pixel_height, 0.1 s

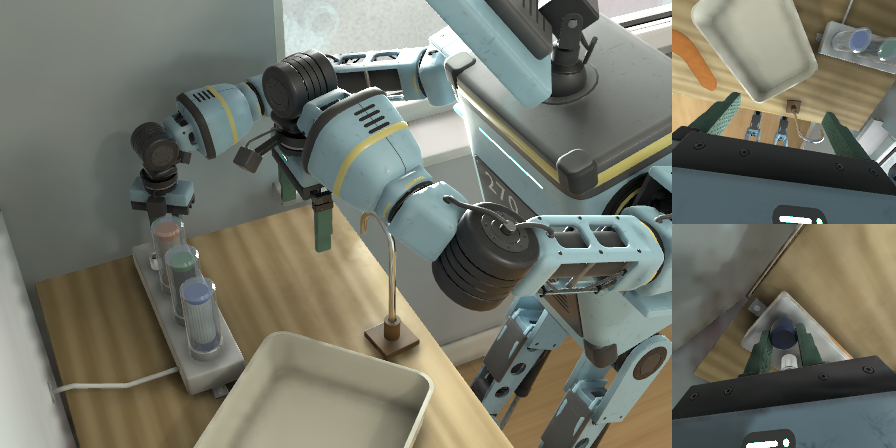R -343 1126 1346, -1 100 -1, 99 1 -17, 32. L -53 773 959, 0 100 0, -42 0 91, 110. Base. Camera 1201, -1 63 77, 100 1 0

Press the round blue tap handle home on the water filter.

R168234072500500499515 L304217426500500500500 B500500500
